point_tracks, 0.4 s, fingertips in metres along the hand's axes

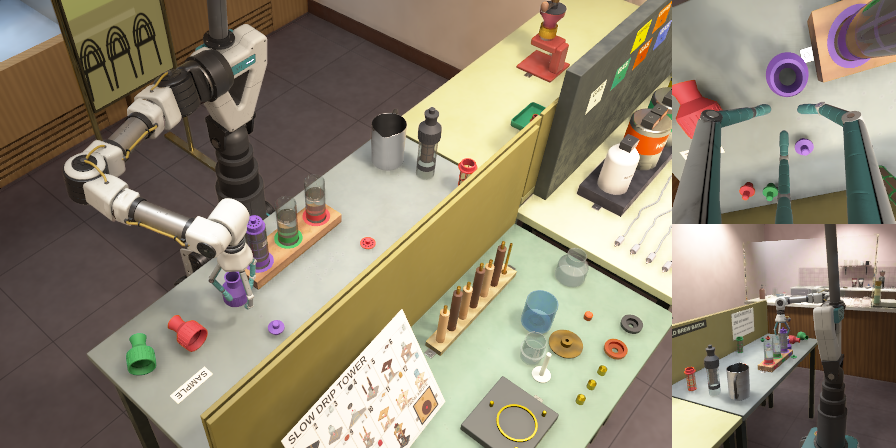R -242 188 1843, 1 68 73, 100 -2 1, 46, tips 0 -29 200, 25 16 200, -25 14 200. Base. Camera 1546, -1 -68 -73
0: (235.7, 266.5, 1.755)
1: (228.0, 296.5, 1.842)
2: (253.6, 295.9, 1.843)
3 thumb: (0.000, -0.029, 0.200)
4 index: (0.025, 0.016, 0.200)
5 middle: (-0.025, 0.014, 0.200)
base: (0.000, 0.000, 0.000)

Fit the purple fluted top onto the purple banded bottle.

0: (233.5, 263.3, 1.762)
1: (226.0, 293.4, 1.849)
2: (251.5, 292.8, 1.850)
4 index: (0.025, 0.015, 0.200)
5 middle: (-0.025, 0.015, 0.200)
